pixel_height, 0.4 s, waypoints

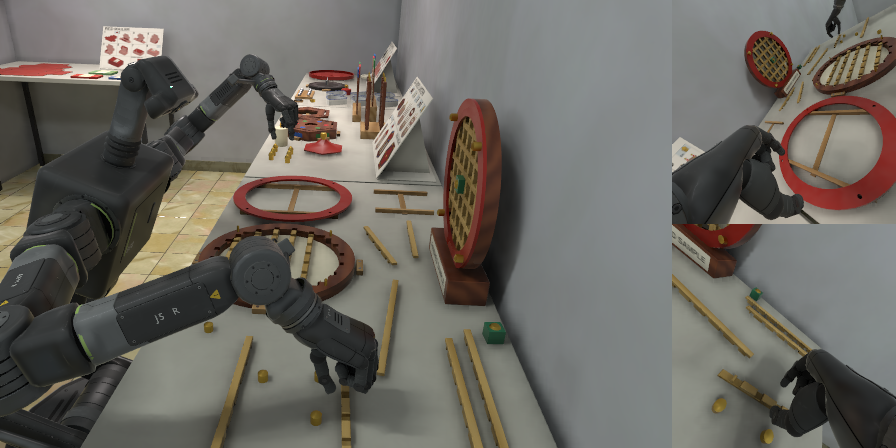R 33 495 540, 5 100 0, 100 -5 0, 17, tips 15 24 124, 15 70 126, 7 43 74, -10 40 66, -22 39 59. L -144 394 1458, 13 98 -12, -73 17 66, 41, tips 15 -8 124, 15 -85 126, 6 -44 74, -10 -40 66, -21 -39 60. Base. Camera 547, 1 42 91, 100 -4 0

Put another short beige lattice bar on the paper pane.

R346389043500500499501t500500500i500500499m500500500r500500500l500500500 L282134153t499500500i499500500m500500500r499500500l500500499 B500500500
